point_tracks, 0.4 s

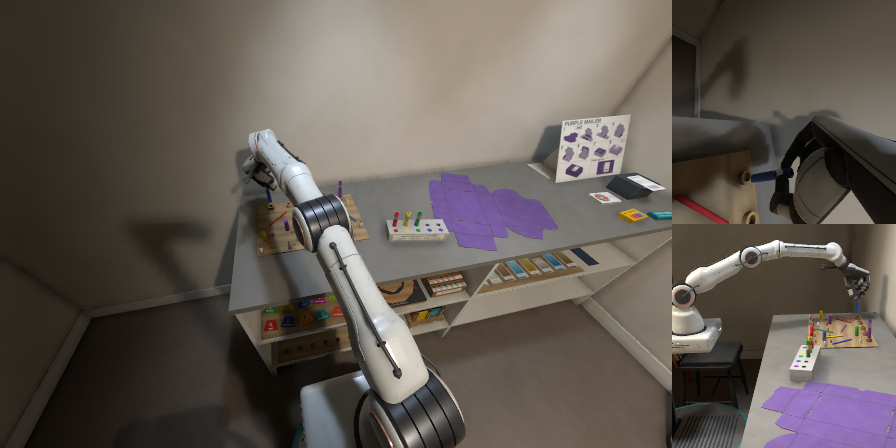R -291 -158 1029, 21 49 85, -81 -41 43, 2, tips 24 48 154, 26 79 157, 9 62 91, -14 59 81, -31 58 73. Base. Camera 1519, 0 -72 -69
0: (252.4, 166.2, 0.927)
1: (268.1, 186.6, 1.024)
2: (264.6, 184.8, 1.033)
3: (0.024, 0.048, 0.154)
4: (0.026, 0.079, 0.157)
5: (0.009, 0.062, 0.091)
6: (-0.014, 0.059, 0.081)
7: (-0.031, 0.058, 0.073)
base: (0.000, 0.000, 0.000)

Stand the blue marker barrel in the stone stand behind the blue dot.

0: (252.6, 165.9, 0.926)
1: (268.2, 186.2, 1.023)
2: (265.0, 184.6, 1.032)
3: (0.025, 0.053, 0.152)
4: (0.027, 0.074, 0.154)
5: (0.009, 0.064, 0.089)
6: (-0.014, 0.061, 0.079)
7: (-0.030, 0.059, 0.072)
